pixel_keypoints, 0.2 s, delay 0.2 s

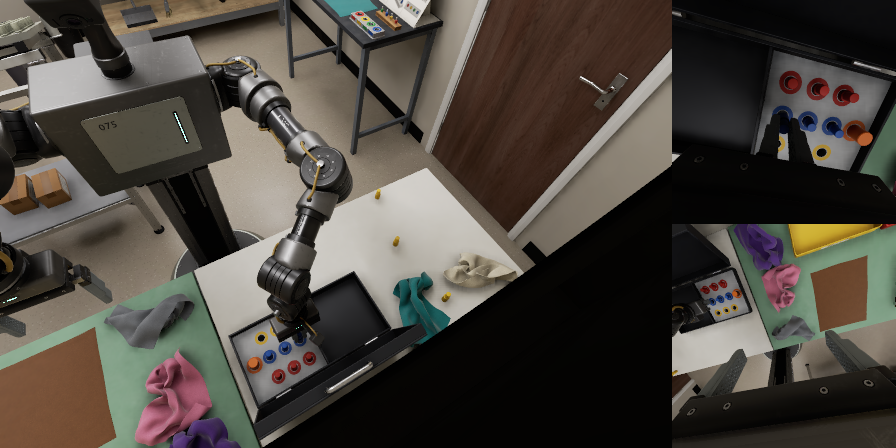R -417 133 526, -5 54 84, -89 35 -28, 110. L -96 292 905, 2 64 77, -86 40 -31, 13. Base. Camera 1835, 5 -54 -84

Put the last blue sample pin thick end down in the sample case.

R167580500 L457636505456671503469659506 B500500500
